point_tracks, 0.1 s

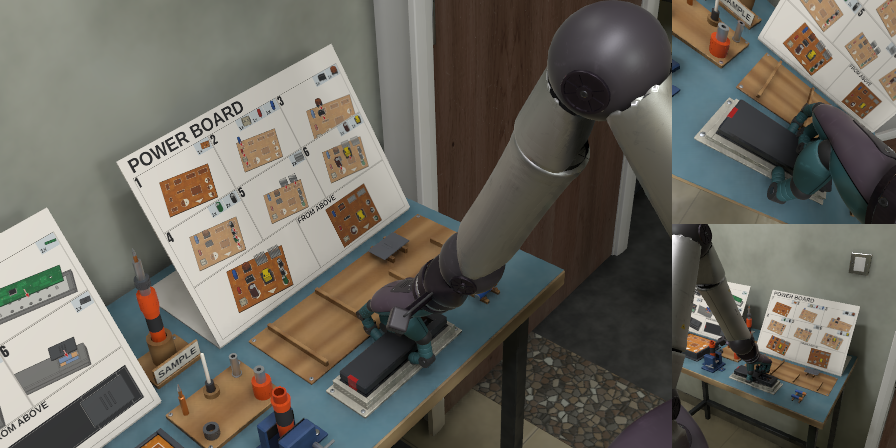R 82 175 1222, 7 81 59, -72 -37 59, 32, tips 15 15 109, 15 80 110, 6 44 63, -10 41 56, -22 42 51. Camera 903, -9 -79 -60
0: (392.0, 284.0, 1.152)
1: (409.9, 360.0, 1.207)
2: (381.0, 342.7, 1.238)
3: (0.015, 0.015, 0.109)
4: (0.015, 0.080, 0.110)
5: (0.006, 0.044, 0.063)
6: (-0.010, 0.041, 0.056)
7: (-0.022, 0.042, 0.051)

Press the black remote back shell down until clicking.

0: (391.7, 281.2, 1.148)
1: (409.7, 357.6, 1.203)
2: (380.7, 340.2, 1.234)
3: (0.016, 0.014, 0.109)
4: (0.015, 0.080, 0.109)
5: (0.006, 0.044, 0.067)
6: (-0.010, 0.042, 0.059)
7: (-0.022, 0.041, 0.051)
